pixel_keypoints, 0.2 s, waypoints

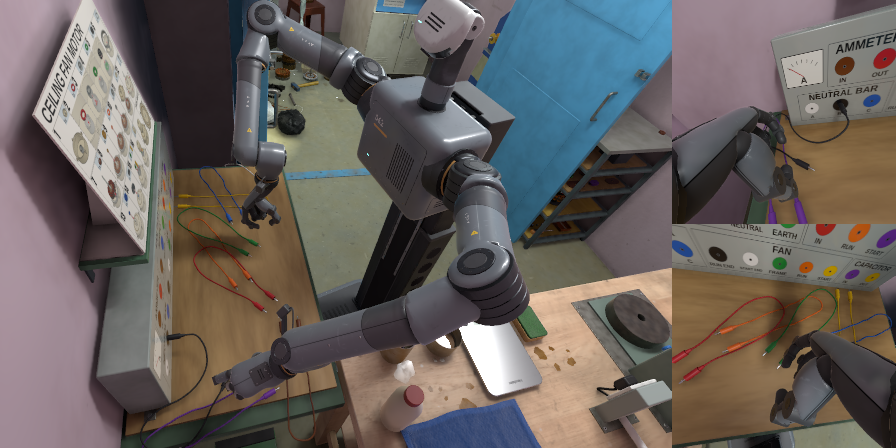R -203 6 1077, 32 82 47, -89 10 44, 18, tips 17 22 107, 26 70 109, 6 44 75, -13 40 67. L -211 324 811, -41 35 84, 78 -34 52, 18, tips 17 -22 108, 26 -70 109, 6 -44 75, -13 -40 67. Base. Camera 951, 16 -66 -74

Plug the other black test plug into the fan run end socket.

R412448500436501498423503502t500500500i500500500m500500500r500500500 L388750512402740517381745528t500501500i500500500m500500500r500500499 B500500500
